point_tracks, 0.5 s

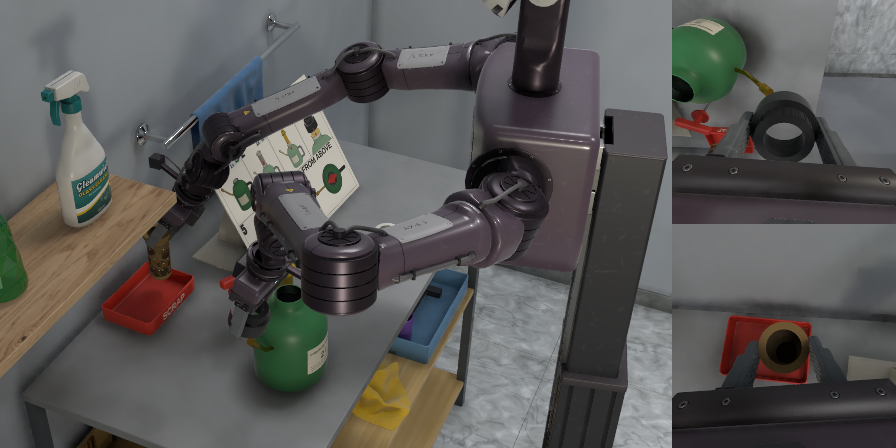R -356 16 2116, -55 57 62, 27 -57 77, 53. L -144 152 1751, -27 68 68, -48 51 -71, 66. Base. Camera 2220, 1 -80 -60
0: (185.1, 195.8, 2.043)
1: (150.2, 241.5, 2.088)
2: (164.9, 220.3, 2.145)
10: (264.2, 267.0, 1.669)
11: (233.9, 329.7, 1.720)
12: (262.0, 299.7, 1.781)
base: (0.000, 0.000, 0.000)

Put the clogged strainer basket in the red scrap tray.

0: (186.4, 209.6, 2.048)
1: (152.7, 253.4, 2.097)
2: (165.4, 234.8, 2.146)
10: (263.9, 267.2, 1.669)
11: (235.3, 328.1, 1.723)
12: (260.2, 301.6, 1.778)
